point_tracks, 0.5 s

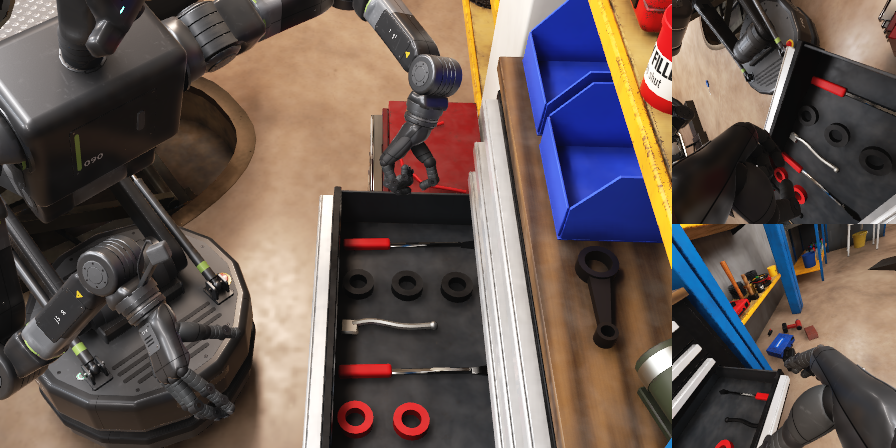R -152 207 1130, 79 37 48, -2 81 -58, 96, tips 15 -12 123, 21 106 124, 4 106 125, -13 107 122, -28 104 102. L 147 -52 1448, 33 93 16, 88 -23 -42, 8, tips 18 -29 105, 18 -61 107, 6 -43 73, -10 -40 66, -21 -39 59. Camera 1740, 0 -66 -75
0: (151.8, 343.8, 1.072)
1: (232.1, 332.1, 1.163)
2: (223.8, 407.1, 1.096)
3: (0.015, -0.012, 0.123)
4: (0.021, 0.106, 0.124)
5: (0.004, 0.106, 0.125)
6: (-0.013, 0.107, 0.122)
7: (-0.028, 0.104, 0.102)
10: (394.8, 131.9, 1.428)
11: (422.5, 192.4, 1.442)
12: (408.3, 196.2, 1.454)
13: (0.018, -0.029, 0.105)
14: (0.018, -0.061, 0.107)
15: (0.006, -0.043, 0.073)
16: (-0.010, -0.040, 0.066)
17: (-0.021, -0.039, 0.059)

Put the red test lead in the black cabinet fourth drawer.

0: (151.9, 343.9, 1.072)
1: (232.3, 332.4, 1.164)
2: (223.8, 407.4, 1.096)
10: (381.5, 133.2, 1.536)
11: (415.9, 185.1, 1.526)
12: (402.7, 191.2, 1.519)
13: (0.018, -0.029, 0.106)
14: (0.018, -0.064, 0.108)
15: (0.006, -0.043, 0.074)
16: (-0.009, -0.040, 0.066)
